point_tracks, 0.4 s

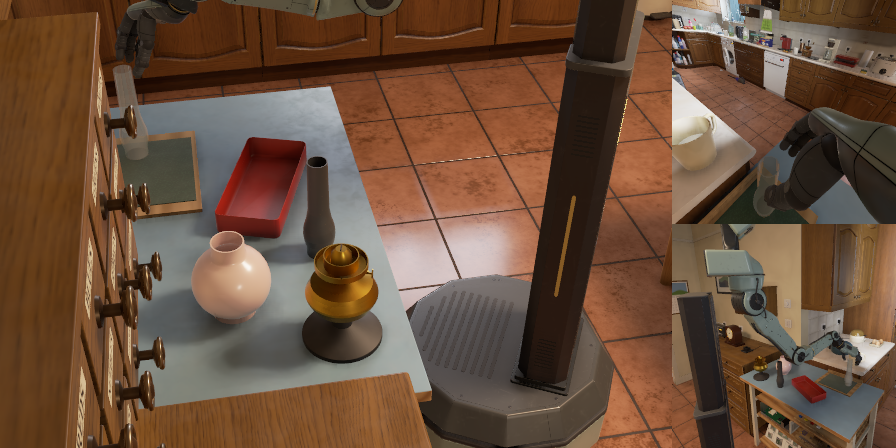R -424 -338 1899, -37 85 38, -50 -53 68, 62, tips 20 15 149, 27 96 150, 5 96 150, -16 97 145. Base. Camera 1964, -1 -78 -62
0: (147.4, 5.2, 1.853)
1: (137.3, 67.7, 1.871)
2: (123.4, 51.7, 1.927)
3: (0.020, 0.015, 0.149)
4: (0.027, 0.096, 0.150)
5: (0.005, 0.096, 0.150)
6: (-0.016, 0.097, 0.145)
base: (0.000, 0.000, 0.000)

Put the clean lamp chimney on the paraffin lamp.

0: (143.0, 34.1, 1.879)
1: (131.3, 93.8, 1.901)
2: (120.2, 80.1, 1.947)
3: (0.020, 0.022, 0.149)
4: (0.027, 0.087, 0.150)
5: (0.005, 0.086, 0.150)
6: (-0.016, 0.088, 0.145)
